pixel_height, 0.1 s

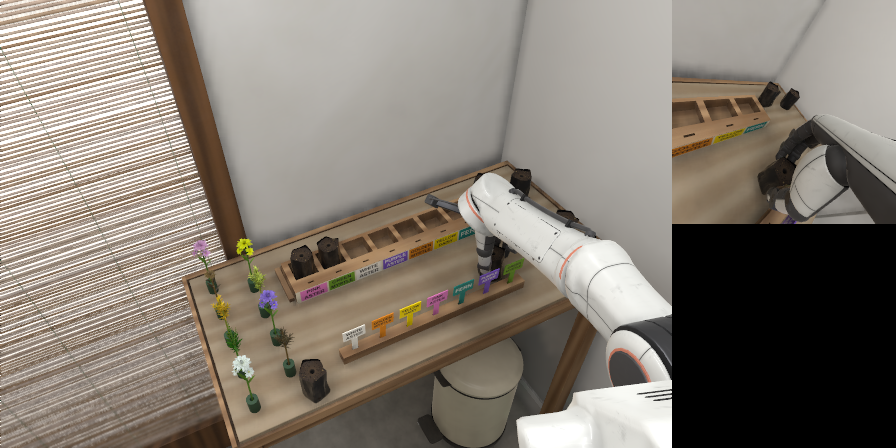R 269 848 772, 0 100 0, 60 0 80, 45, tips 22 32 177, 34 98 178, 9 97 178, -14 57 94, -30 55 84. Base. Camera 918, -5 68 73, 100 8 0

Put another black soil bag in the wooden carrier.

R493256070500500500483t500511498i500497499m499495498r500500496l500501496 B500500500
